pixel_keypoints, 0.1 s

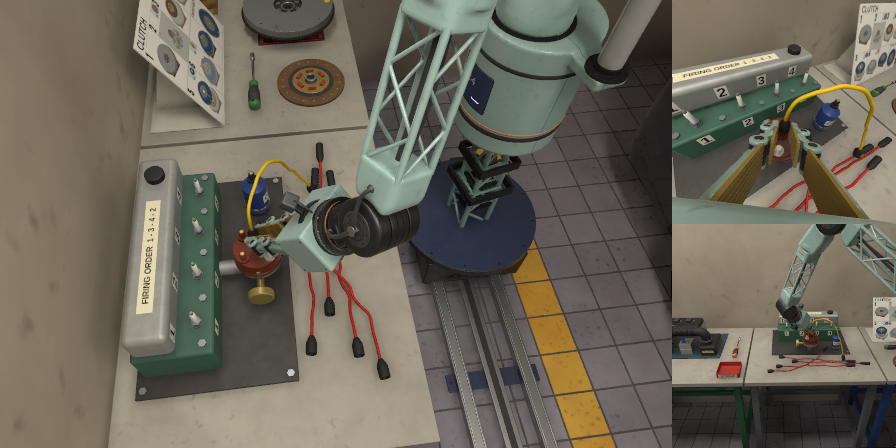R -143 26 978, -60 9 79, 51 -73 46, 20. Base. Camera 991, 0 -54 -84

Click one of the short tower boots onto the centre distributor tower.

R458515508423527512428516502 B500500500
